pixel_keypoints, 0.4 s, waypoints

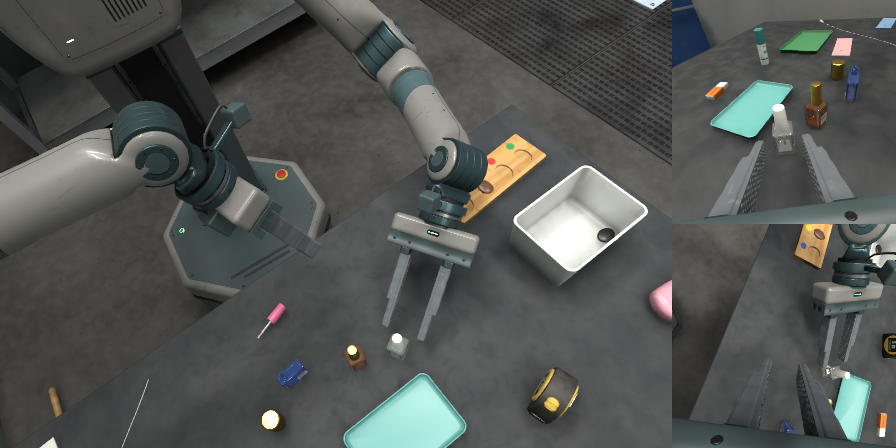R -50 26 642, 55 42 72, 63 36 -69, 33. L 109 158 688, -28 95 10, -90 -30 32, 46. Camera 724, -14 -49 -86

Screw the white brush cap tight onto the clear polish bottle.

R409470500455515500476536500 L605476472560577473601599472
